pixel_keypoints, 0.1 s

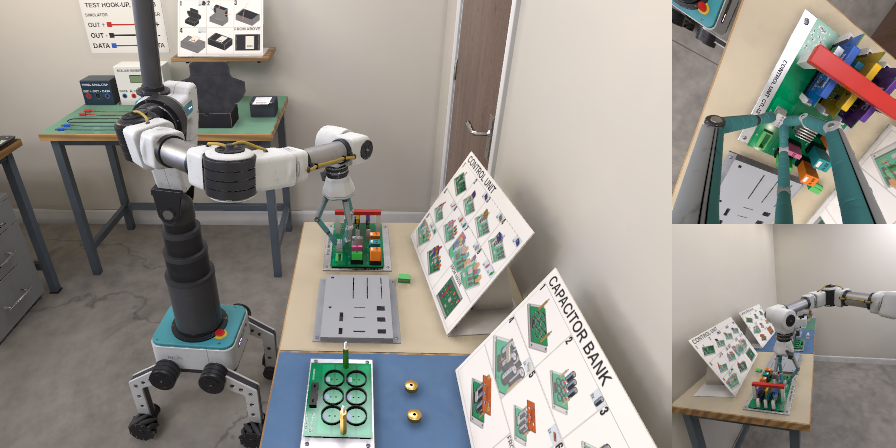R 20 48 1413, 8 86 50, 100 -5 -8, 5, tips 0 -20 197, 3 1 199, -3 1 199. Base. Camera 799, -2 -86 -51

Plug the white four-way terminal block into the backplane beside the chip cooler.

R503474505492532507520529504t500534486i455474468m546473467
